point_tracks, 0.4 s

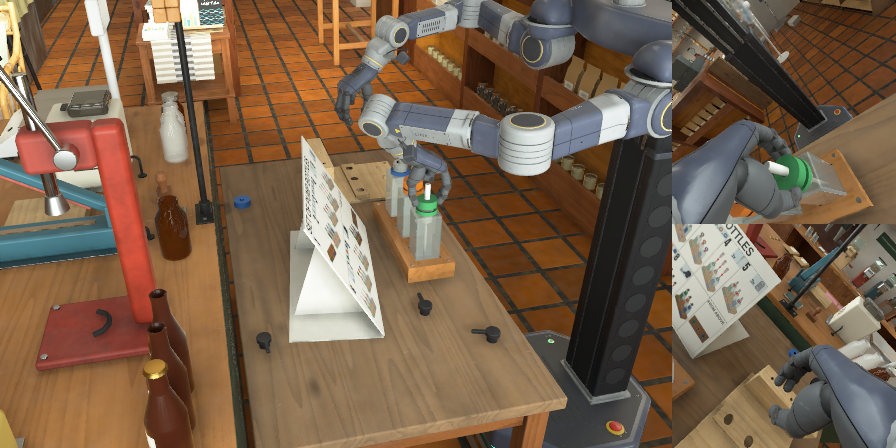R 51 -278 1676, 1 85 52, -89 25 -38, 23, tips 15 28 124, 24 66 125, 7 66 125, -10 40 66, -21 39 59. L 200 -55 1406, 1 83 56, -96 17 -24, 38, tips 16 -20 124, 24 -73 125, 6 -74 125, -10 -43 56, -22 -42 51. Base. Camera 861, -2 -85 -52
0: (354.5, 72.5, 1.613)
1: (361.6, 115.6, 1.684)
2: (347.1, 118.7, 1.667)
3: (0.015, 0.028, 0.124)
4: (0.024, 0.066, 0.125)
5: (0.007, 0.066, 0.125)
6: (-0.010, 0.040, 0.066)
7: (-0.021, 0.039, 0.059)
10: (429.9, 149.2, 1.339)
11: (413.6, 200.1, 1.399)
12: (438.0, 195.8, 1.413)
13: (0.016, -0.020, 0.124)
14: (0.024, -0.073, 0.125)
15: (0.006, -0.074, 0.125)
16: (-0.010, -0.043, 0.056)
17: (-0.022, -0.042, 0.051)
base: (0.000, 0.000, 0.000)

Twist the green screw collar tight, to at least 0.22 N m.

0: (354.5, 72.5, 1.613)
1: (361.6, 115.6, 1.684)
2: (347.2, 118.6, 1.668)
4: (0.024, 0.065, 0.125)
6: (-0.010, 0.040, 0.065)
7: (-0.021, 0.039, 0.060)
10: (429.9, 148.5, 1.339)
11: (412.3, 200.5, 1.395)
12: (439.0, 194.4, 1.416)
13: (0.016, -0.015, 0.124)
14: (0.024, -0.078, 0.125)
15: (0.007, -0.079, 0.126)
16: (-0.011, -0.042, 0.056)
17: (-0.021, -0.041, 0.052)
